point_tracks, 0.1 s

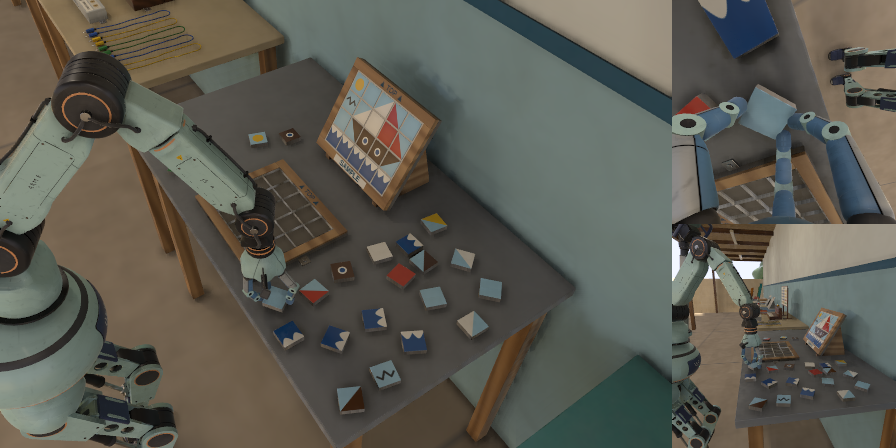R -151 149 1272, 0 68 74, -93 -27 25, 37, tips 0 -53 146, 11 7 146, -12 6 146. Base. Camera 1074, 1 -67 -74
0: (261.2, 256.2, 1.184)
1: (278.1, 294.7, 1.265)
2: (254.5, 287.0, 1.279)
3: (0.000, -0.053, 0.146)
4: (0.011, 0.007, 0.146)
5: (-0.012, 0.006, 0.146)
base: (0.000, 0.000, 0.000)

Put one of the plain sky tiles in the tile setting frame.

0: (259.6, 247.2, 1.173)
1: (273.6, 285.7, 1.256)
2: (256.0, 279.7, 1.267)
3: (0.000, -0.045, 0.145)
4: (0.009, 0.003, 0.145)
5: (-0.010, 0.002, 0.144)
